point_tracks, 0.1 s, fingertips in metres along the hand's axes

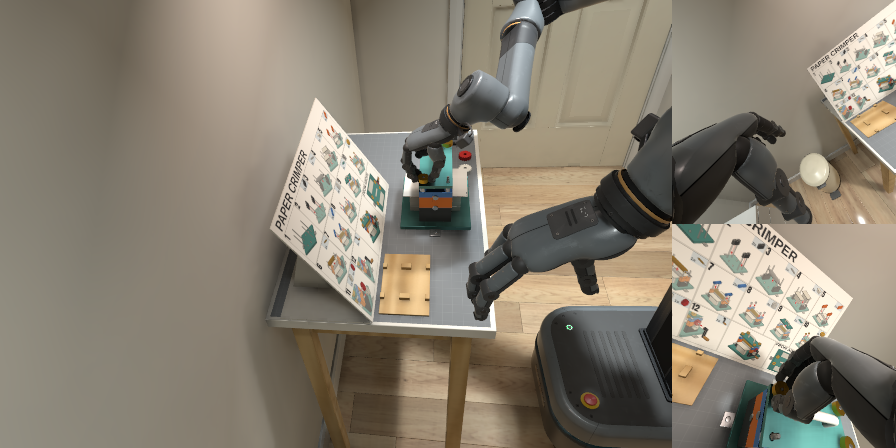R 187 -105 1033, 13 72 68, -89 -21 40, 17, tips 16 28 123, 25 62 125, 6 61 124, -13 42 57. L 220 69 537, 14 71 69, 99 -4 -16, 96, tips 17 13 122, 29 -106 123, 6 -107 125, -18 -107 121. Base. Camera 1609, -14 -71 -69
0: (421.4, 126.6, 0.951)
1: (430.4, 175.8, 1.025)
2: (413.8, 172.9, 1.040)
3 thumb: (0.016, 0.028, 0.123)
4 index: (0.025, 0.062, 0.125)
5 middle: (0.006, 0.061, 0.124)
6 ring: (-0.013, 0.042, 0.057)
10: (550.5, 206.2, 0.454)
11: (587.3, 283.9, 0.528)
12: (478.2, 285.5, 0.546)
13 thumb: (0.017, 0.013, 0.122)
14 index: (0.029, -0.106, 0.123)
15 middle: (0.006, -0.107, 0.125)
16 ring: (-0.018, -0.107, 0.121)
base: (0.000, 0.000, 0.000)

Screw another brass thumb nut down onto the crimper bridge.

0: (421.0, 126.7, 0.951)
1: (425.1, 176.3, 1.027)
2: (417.7, 171.9, 1.041)
3 thumb: (0.018, 0.040, 0.120)
4 index: (0.024, 0.056, 0.123)
5 middle: (0.006, 0.057, 0.122)
10: (550.4, 206.8, 0.454)
11: (587.2, 284.3, 0.528)
12: (478.1, 285.9, 0.546)
